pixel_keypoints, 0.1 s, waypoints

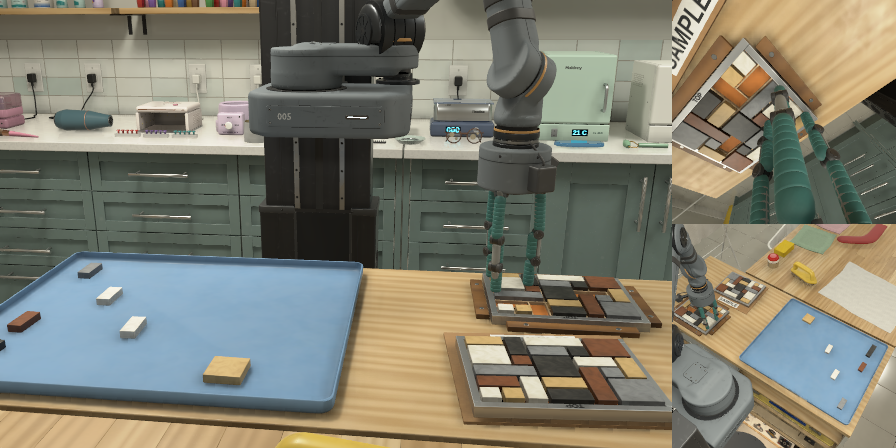R 255 77 998, 0 96 29, -99 -3 11, 52. Base. Camera 406, 0 -95 -30

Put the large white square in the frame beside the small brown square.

R673460500694576499640574501 B500500500
